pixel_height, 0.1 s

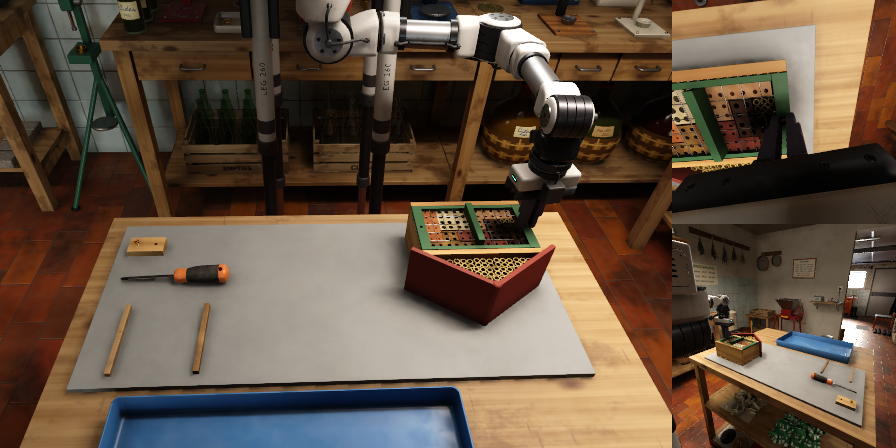R 376 631 713, 0 100 1, 98 0 19, 8. Base. Camera 754, 2 67 74, 100 -2 0

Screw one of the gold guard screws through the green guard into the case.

R526219123500500500515 B500500500
